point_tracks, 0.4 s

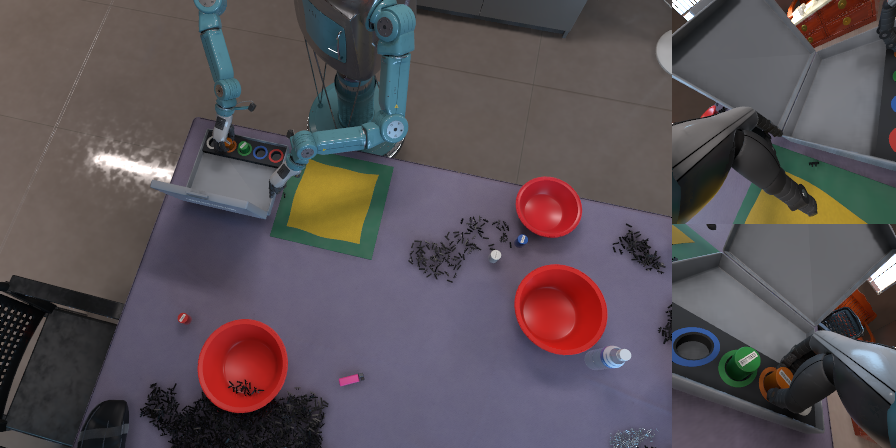R -385 -289 1960, 5 31 95, -48 84 -25, 25, tips 15 26 124, 21 67 125, 4 66 125. L -176 -128 1846, 5 30 95, 77 -62 16, 70, tips 15 12 123, 15 -101 125, 6 -44 75. Base. Camera 1800, -5 -31 -95
0: (219.2, 126.3, 1.846)
1: (230.8, 137.2, 1.966)
2: (224.2, 147.4, 1.954)
3: (0.015, 0.026, 0.124)
4: (0.021, 0.067, 0.125)
5: (0.004, 0.066, 0.125)
10: (277.6, 171.0, 1.731)
11: (293.3, 176.8, 1.853)
12: (272.4, 193.0, 1.839)
13: (0.015, 0.012, 0.123)
14: (0.015, -0.101, 0.125)
15: (0.006, -0.044, 0.075)
base: (0.000, 0.000, 0.000)

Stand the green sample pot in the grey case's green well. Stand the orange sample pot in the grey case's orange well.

0: (219.5, 126.2, 1.847)
1: (231.3, 136.8, 1.967)
2: (224.3, 147.5, 1.955)
3: (0.015, 0.025, 0.124)
4: (0.021, 0.068, 0.125)
5: (0.004, 0.067, 0.125)
10: (277.6, 170.9, 1.731)
11: (290.5, 179.0, 1.851)
12: (275.3, 190.8, 1.840)
13: (0.015, -0.008, 0.119)
14: (0.015, -0.090, 0.125)
15: (0.006, -0.043, 0.075)
